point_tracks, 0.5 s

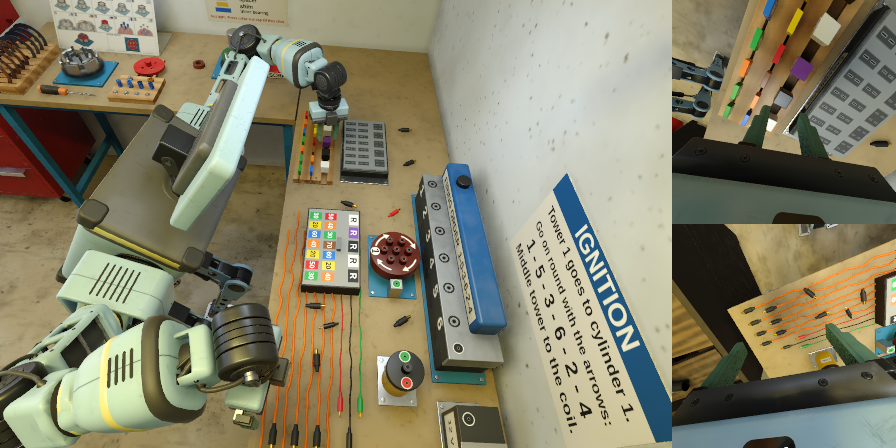R -119 259 599, -6 58 81, 17 -80 58, 110. L -28 -284 1185, -6 58 81, 96 -18 20, 38. Base. Camera 912, 6 -58 -81
0: (253.0, 361.4, 0.501)
1: (249.6, 426.1, 0.561)
2: (272.5, 342.3, 0.637)
10: (327.9, 103.5, 1.087)
11: (335.0, 133.7, 1.191)
12: (317.5, 136.1, 1.179)
base: (0.000, 0.000, 0.000)

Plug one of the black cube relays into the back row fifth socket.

0: (252.9, 361.4, 0.501)
1: (249.5, 426.1, 0.561)
2: (272.5, 342.3, 0.637)
10: (326.9, 113.2, 1.115)
11: (334.2, 143.7, 1.213)
12: (316.5, 142.6, 1.211)
